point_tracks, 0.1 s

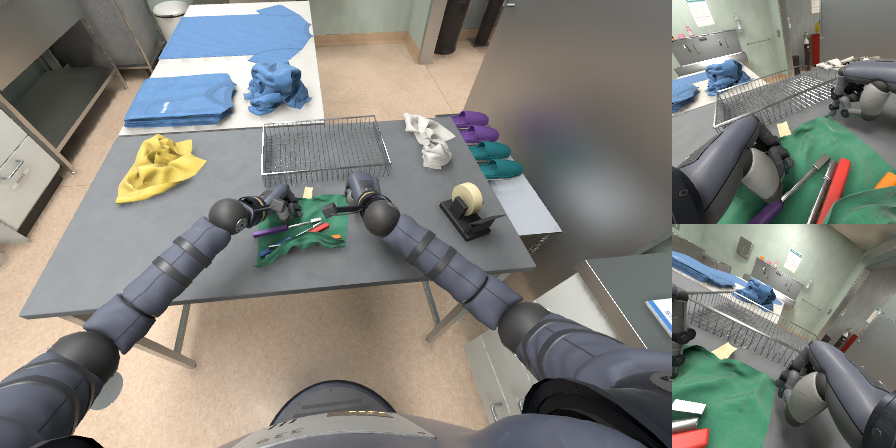R 33 -78 766, -22 18 96, -2 -98 19, 0, tips 21 44 80, 17 48 124, 7 43 74, -10 40 67, -23 39 60. L -98 -32 748, 48 40 78, -7 90 -43, 0, tips 21 -45 80, 19 -39 120, 6 -44 74, -10 -40 66, -22 -39 60. Base. Head -6 54. Camera 1438, 0 -58 -81
0: (360.6, 179.4, 0.651)
1: (347.2, 197.6, 0.764)
2: (347.0, 190.5, 0.768)
3: (0.021, 0.044, 0.080)
4: (0.017, 0.048, 0.124)
5: (0.007, 0.043, 0.074)
6: (-0.010, 0.040, 0.067)
7: (-0.023, 0.039, 0.060)
10: (267.7, 188.2, 0.654)
11: (297.4, 214.2, 0.743)
12: (298.3, 207.5, 0.752)
13: (0.021, -0.045, 0.080)
14: (0.019, -0.039, 0.120)
15: (0.006, -0.044, 0.074)
16: (-0.010, -0.040, 0.066)
17: (-0.022, -0.039, 0.060)
base: (0.000, 0.000, 0.000)
head: (-0.102, 0.948)

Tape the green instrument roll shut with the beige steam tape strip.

0: (356.4, 180.3, 0.645)
1: (343.6, 198.7, 0.758)
2: (343.4, 191.5, 0.762)
4: (0.017, 0.047, 0.125)
10: (267.9, 188.8, 0.655)
11: (297.4, 214.9, 0.745)
12: (298.4, 208.2, 0.753)
15: (0.006, -0.044, 0.075)
head: (-0.105, 0.947)
